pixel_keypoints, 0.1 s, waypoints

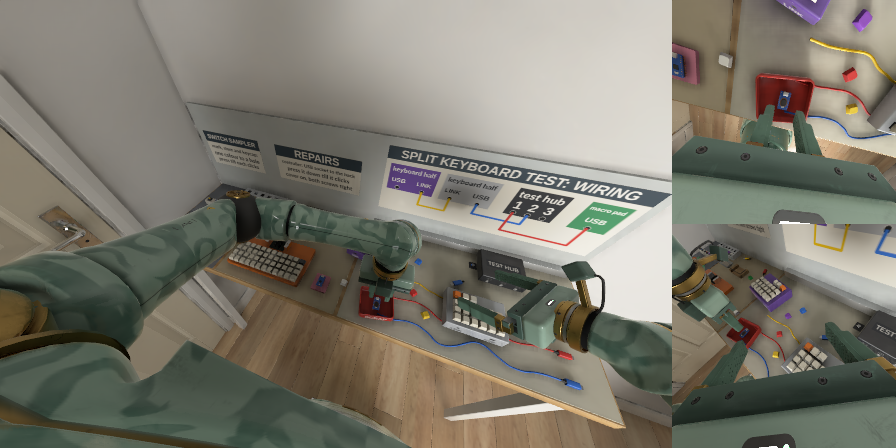R 301 133 456, -42 -12 90, 86 -37 35, 110. L 109 175 559, 0 69 73, 96 20 -19, 28. Base. Head 21 47. Camera 598, 0 -68 -73

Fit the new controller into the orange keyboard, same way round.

R724640499625620500665575499 L554555471555600475535591478 B500499500 E500500
